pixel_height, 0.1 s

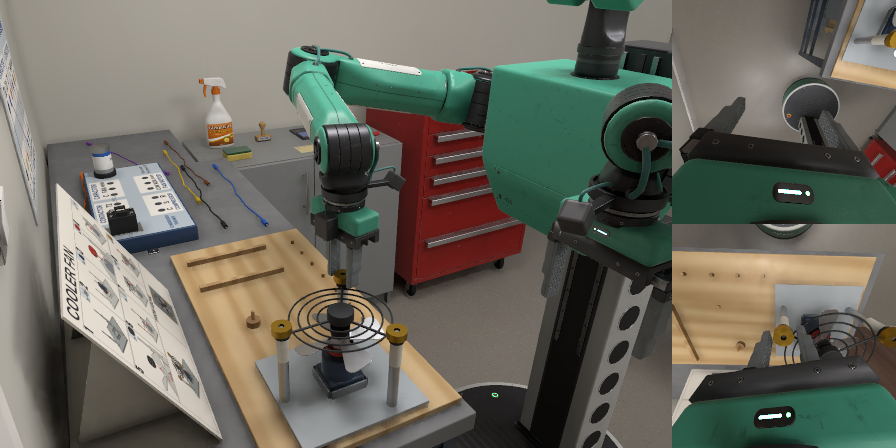R 14 446 723, 0 100 -1, 63 0 -78, 37. L 284 342 473, 0 100 0, -45 0 89, 110. Base. Camera 605, 0 44 90, 100 -1 0

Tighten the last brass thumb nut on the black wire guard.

R342272159500444501500 L593312264500500500500 B500500500
